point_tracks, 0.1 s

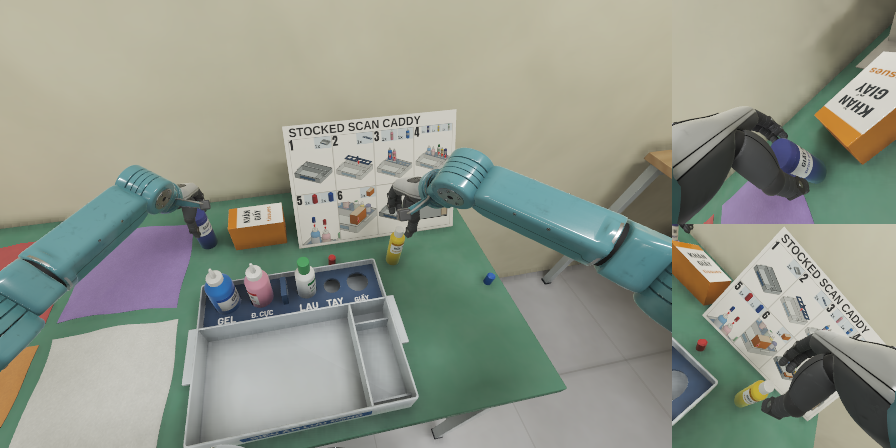R 140 -9 662, 0 66 75, -28 -72 64, 55, tips 15 12 125, 22 82 125, 4 82 126. L -332 -10 750, -1 66 75, 17 74 -65, 66, tips 15 -6 124, 21 -88 125, 4 -88 125. Base. Head 0 49. Camera 646, 0 -66 -75
0: (411.0, 175.1, 0.572)
1: (408.1, 231.7, 0.638)
2: (393.6, 206.8, 0.685)
3: (0.015, 0.012, 0.125)
4: (0.022, 0.082, 0.125)
5: (0.004, 0.082, 0.126)
10: (179.2, 181.2, 0.659)
11: (195.5, 232.6, 0.722)
12: (199.6, 206.3, 0.778)
13: (0.015, -0.006, 0.124)
14: (0.021, -0.088, 0.125)
15: (0.004, -0.088, 0.125)
base: (0.000, 0.000, 0.000)
head: (-0.001, 0.851)

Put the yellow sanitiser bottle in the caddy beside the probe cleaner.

0: (407.1, 186.9, 0.598)
1: (404.4, 239.9, 0.665)
2: (391.3, 215.1, 0.712)
3: (0.015, 0.013, 0.125)
5: (0.004, 0.081, 0.126)
10: (179.2, 181.1, 0.659)
11: (195.5, 232.6, 0.721)
12: (199.6, 206.2, 0.778)
14: (0.021, -0.087, 0.125)
head: (-0.003, 0.851)
